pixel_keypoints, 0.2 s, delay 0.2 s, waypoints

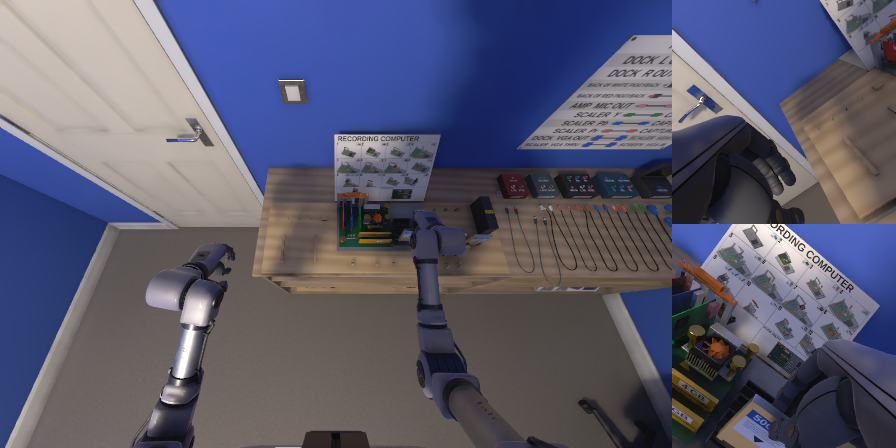R 288 24 828, 0 38 93, 0 -93 38, 3, tips 14 39 124, 21 57 125, 5 57 125, -12 43 56, -28 40 51. L -330 122 691, 0 41 91, 3 91 -41, 21, tips 15 -29 125, 22 -65 125, 5 -64 125, -11 -40 66, -27 -37 59. Base. Head 0 66. Camera 926, 0 -41 -91

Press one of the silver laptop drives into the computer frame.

R588489504577510506576507501t509541476i498477489m500478487r500500500l500500500 L373540499392569496394546502t500500500i500500500m500500500r500500499l500500499 B500500500 E501500
